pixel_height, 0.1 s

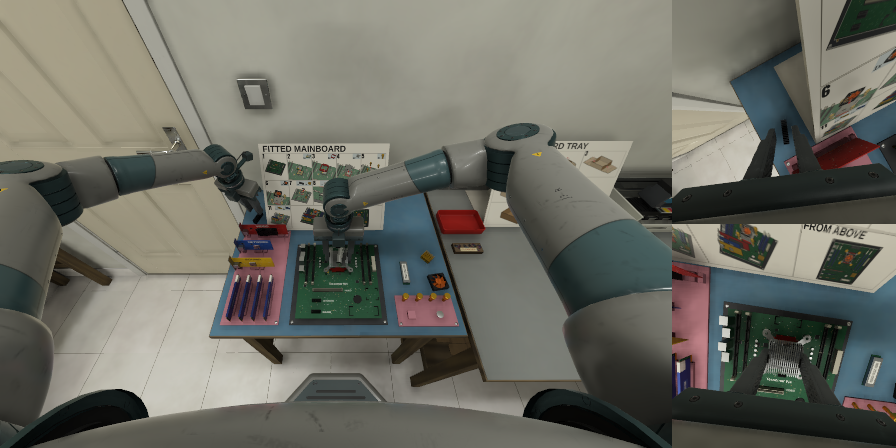R 8 656 383, 0 100 0, 100 0 0, 56. L -294 666 584, 7 98 20, 94 0 -35, 29. Base. Head 0 52. Camera 722, 0 79 61, 100 0 0

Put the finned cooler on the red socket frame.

R337256060500500500490 L254208056500500500500
